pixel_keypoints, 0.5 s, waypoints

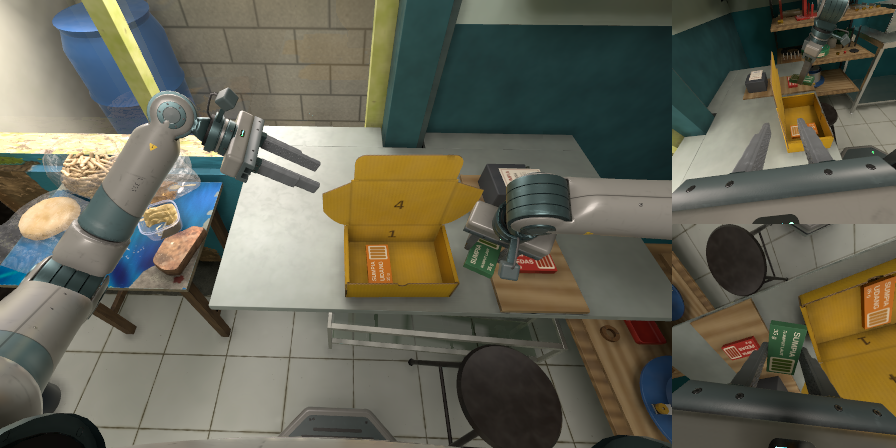R 318 56 667, 18 32 93, -87 -39 30, 57. L -47 -98 628, 85 31 43, 1 80 -60, 50. Base. Head 2 53. Camera 703, 0 -60 -80

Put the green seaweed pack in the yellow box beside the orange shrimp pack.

R598505560598527572567527537 L419389502474445502476408502 B500500500 E501499
